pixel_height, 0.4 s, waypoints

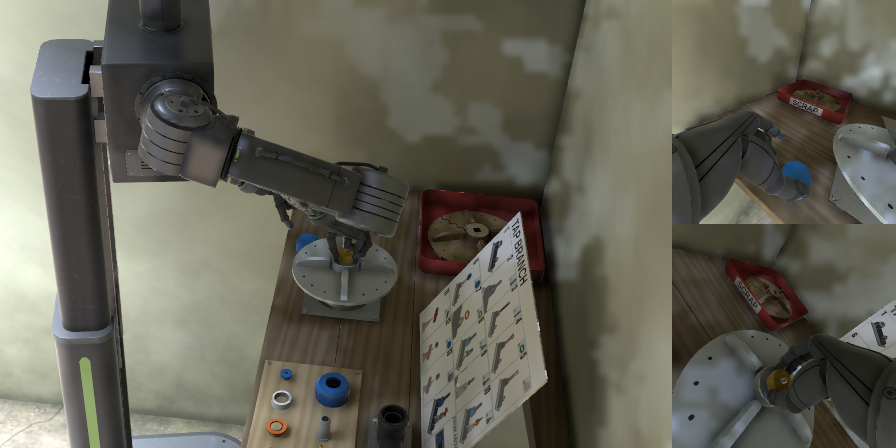R 90 1176 1509, 0 100 0, 98 0 21, 22, tips 13 21 104, 20 55 105, 6 56 105, -8 34 48, -18 34 43. L 2 1205 1663, 54 67 -51, -68 0 -73, 43, tips 13 -1 105, 13 -77 106, 5 -36 62, -9 -34 55, -18 -33 50. Base. Camera 1279, 3 59 81, 100 -6 0

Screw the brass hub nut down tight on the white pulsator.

R345252103500495500486t500503500i499498500m500498500r499501499l500500500 L301215074500500500501t501500500i500500500m500500500r500500499l500500500 B500500500
